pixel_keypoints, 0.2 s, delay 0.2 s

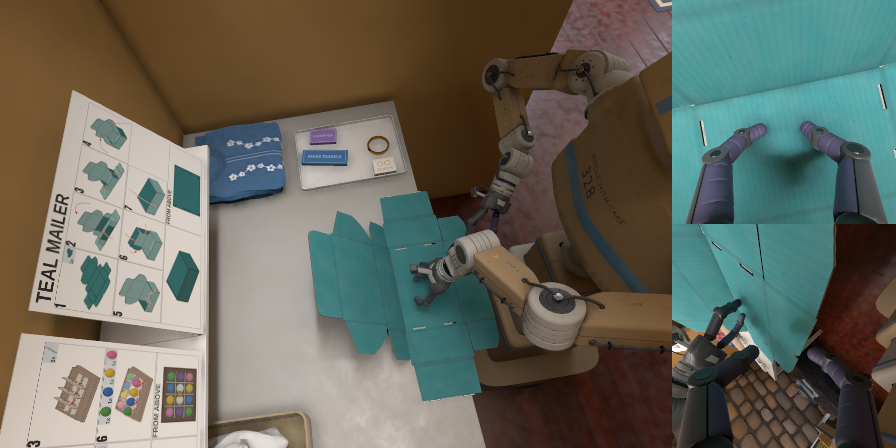R 390 48 1178, -40 90 19, 76 20 62, 56, tips 0 -37 146, 0 36 147. L 223 177 1154, -31 42 85, 3 -89 45, 38, tips 0 27 146, 0 -28 146. Base. Camera 1942, -9 -45 -89

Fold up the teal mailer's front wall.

R657468504628521501645530506t500493500i500508500 L601577512579586509581611512t500501500i500503502 B500500500
